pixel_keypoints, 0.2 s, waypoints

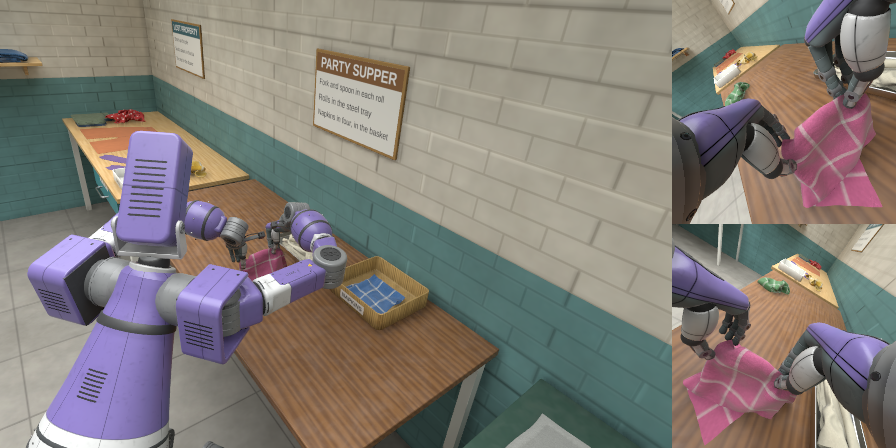R -234 90 1499, -18 89 43, -57 -45 69, 0, tips 14 35 125, 17 49 125, 5 50 125, -12 47 122. L -333 134 1463, 2 85 53, 35 49 -80, 30, tips 15 -24 124, 21 -69 125, 4 -69 125, -12 -70 121. Base. Camera 937, 7 -88 -46

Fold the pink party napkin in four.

R439491499437536499434532499t504525490i503487494m500494497r500501500 L398509497404557500403548495t500500501i500500500m500499500r500500500 B500500500
